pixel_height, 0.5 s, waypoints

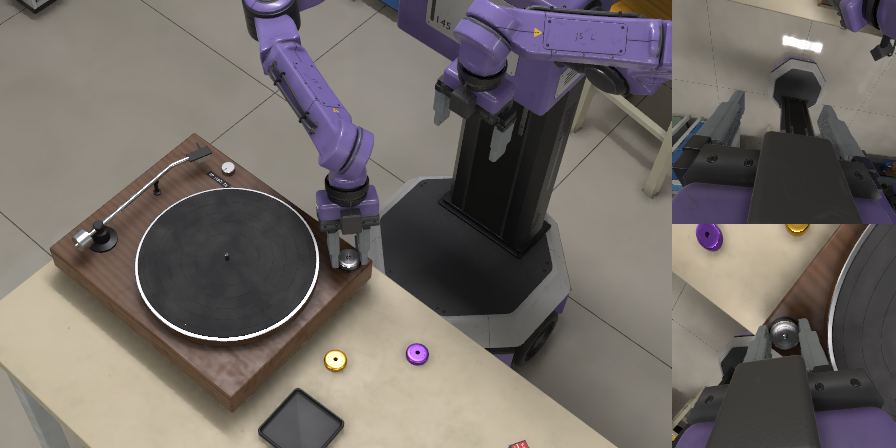R 51 1485 1005, 5 95 -30, -99 0 -15, 37. L 226 1247 1070, 0 100 0, -75 0 66, 94. Camera 1573, 2 81 58, 100 -2 0

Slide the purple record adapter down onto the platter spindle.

R345243103501500500519 L459169282493504507462
